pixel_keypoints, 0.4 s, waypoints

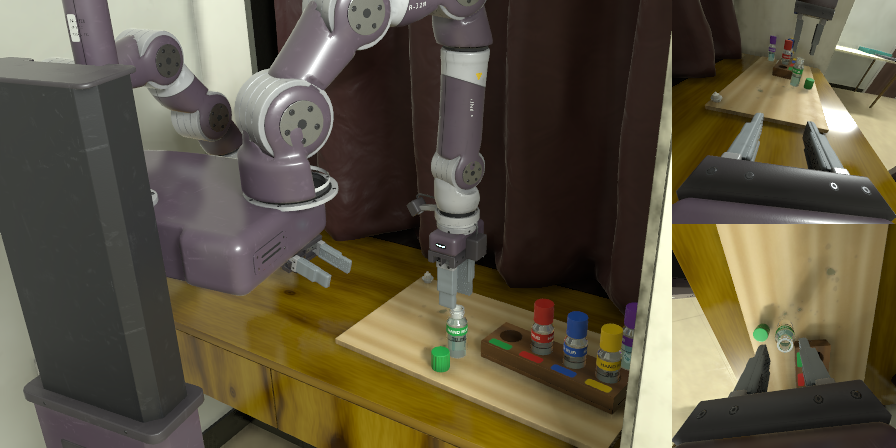R 199 115 1242, 5 91 42, 62 -36 70, 42. L -2 93 1455, 78 44 -44, -61 37 -70, 57. Base. Camera 770, -6 -91 -42

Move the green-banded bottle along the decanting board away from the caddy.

R621527508611634510628612506 L491518499529570502549546503 B500500500
